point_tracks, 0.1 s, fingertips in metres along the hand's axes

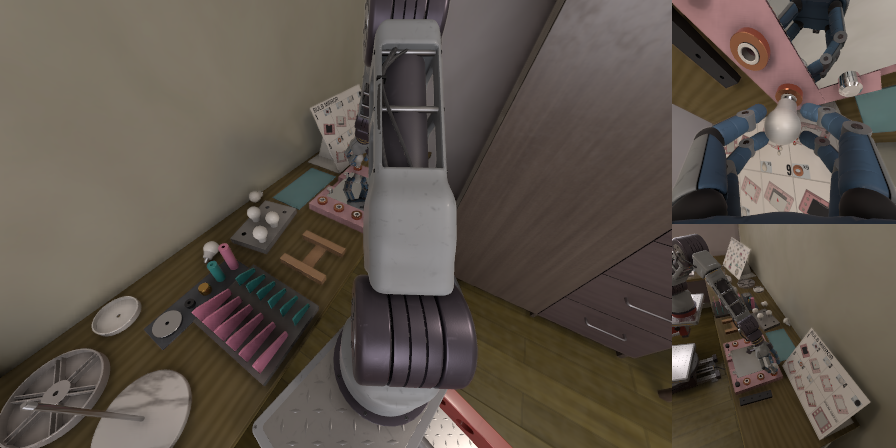R 95 -283 951, -4 18 98, -90 41 -11, 37, tips 19 -27 147, 18 26 147, -18 26 147, -18 -27 147. Base. Camera 571, 0 -70 -72
0: (361.8, 141.1, 0.833)
1: (363.4, 153.8, 0.954)
2: (351.4, 158.9, 0.948)
3 thumb: (0.019, -0.027, 0.147)
4 index: (0.018, 0.026, 0.147)
5 middle: (-0.018, 0.026, 0.147)
6 ring: (-0.018, -0.027, 0.147)
base: (0.000, 0.000, 0.000)

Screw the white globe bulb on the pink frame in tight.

0: (361.6, 137.0, 0.838)
1: (362.7, 152.8, 0.958)
2: (352.0, 159.4, 0.946)
3 thumb: (0.019, -0.026, 0.147)
